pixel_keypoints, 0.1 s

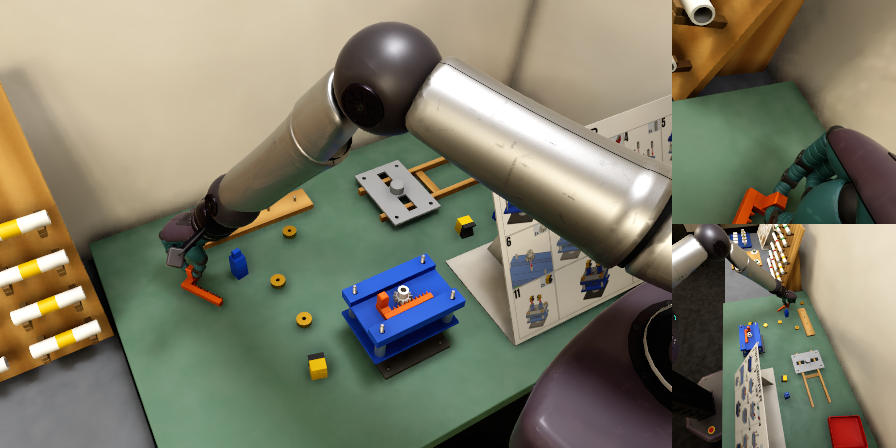R -244 74 991, 0 68 73, -85 -38 35, 1, tips 16 35 124, 16 58 124, 7 43 67, -9 40 59, -21 40 54. Camera 807, 0 -68 -73

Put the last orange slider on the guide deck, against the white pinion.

R341490499359567500351560498t500507498i501496499m500500498r500501499l500501498
